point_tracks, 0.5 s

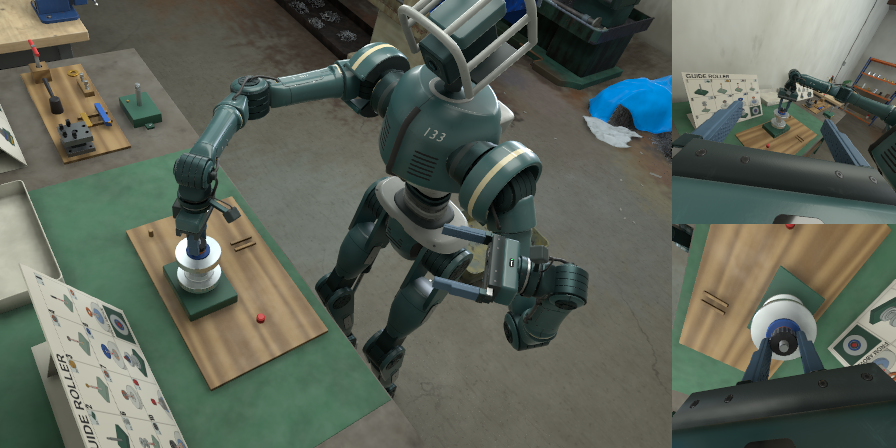R -303 40 1174, -15 68 72, -16 70 -70, 35. L 188 55 923, -96 -24 12, 26 -72 64, 110. Base. Camera 1095, 15 -68 -72
0: (194.8, 202.7, 1.087)
1: (200.9, 232.4, 1.193)
2: (192.3, 250.7, 1.154)
10: (514.0, 272.4, 0.908)
11: (448.8, 227.3, 0.965)
12: (438.9, 284.7, 0.881)
base: (0.000, 0.000, 0.000)

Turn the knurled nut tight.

0: (194.9, 203.2, 1.087)
1: (207.0, 240.5, 1.180)
2: (186.2, 243.2, 1.166)
10: (514.0, 272.4, 0.908)
11: (448.8, 227.4, 0.965)
12: (439.0, 284.8, 0.881)
